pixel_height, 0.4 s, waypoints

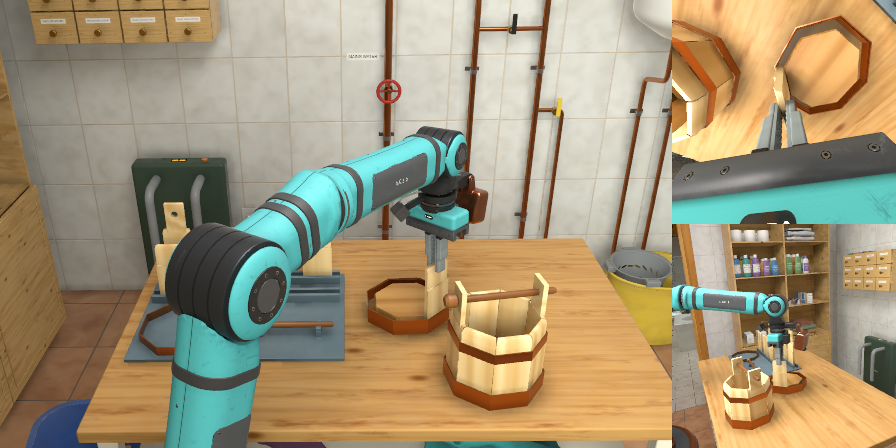R 178 687 1164, 3 100 -3, -70 4 71, 8. Camera 829, -1 46 89, 100 2 0

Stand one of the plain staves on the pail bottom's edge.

R437268132502500502527
